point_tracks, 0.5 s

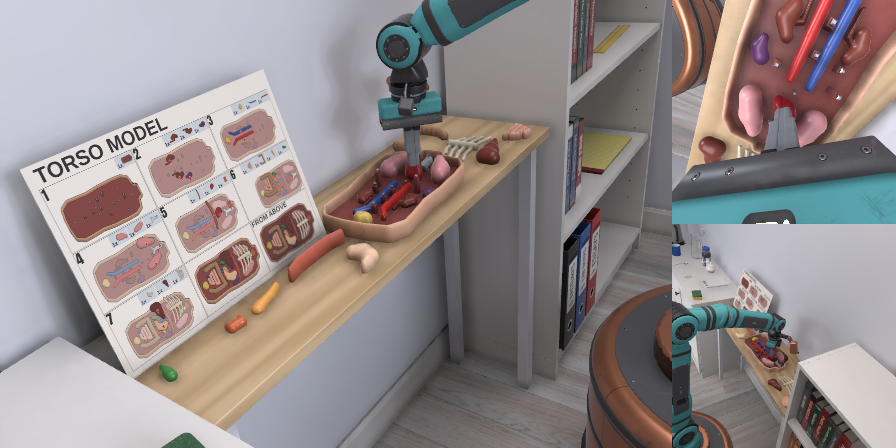R 149 -126 1230, 12 87 47, -99 15 -1, 0. Camera 1292, -13 -87 -47
0: (407.9, 97.4, 1.173)
1: (417.4, 156.9, 1.230)
2: (407.1, 158.4, 1.229)

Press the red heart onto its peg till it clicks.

0: (406.6, 87.0, 1.161)
1: (415.6, 147.7, 1.218)
2: (405.2, 149.1, 1.218)
